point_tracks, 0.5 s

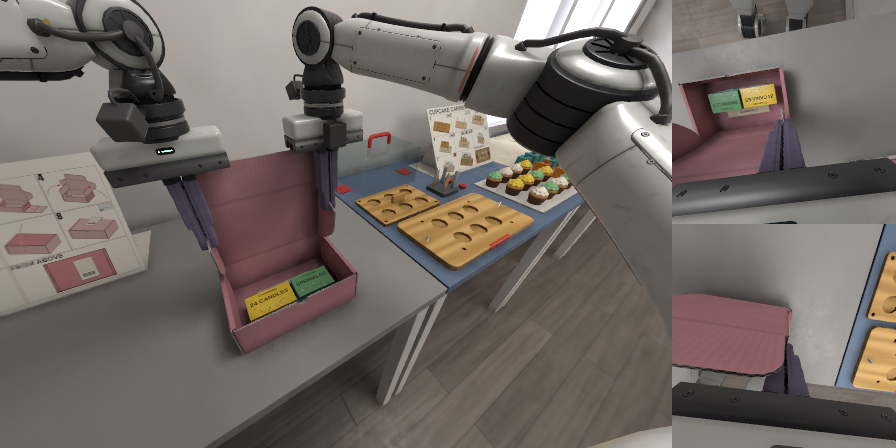R -17 -44 460, 1 81 58, 86 -31 41, 2. L -211 25 369, 1 81 58, -87 30 -40, 2. Base. Camera 440, 0 -80 -60
0: (324.1, 141.8, 0.389)
1: (321.9, 203.1, 0.455)
2: (331.2, 200.2, 0.464)
10: (176.0, 169.0, 0.300)
11: (199.5, 240.6, 0.365)
12: (213.9, 236.3, 0.374)
base: (0.000, 0.000, 0.000)

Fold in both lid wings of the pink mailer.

0: (343.9, 172.2, 0.359)
1: (328.0, 221.1, 0.446)
2: (337.2, 219.1, 0.453)
10: (188.2, 210.8, 0.269)
11: (210.1, 262.8, 0.357)
12: (223.0, 257.0, 0.366)
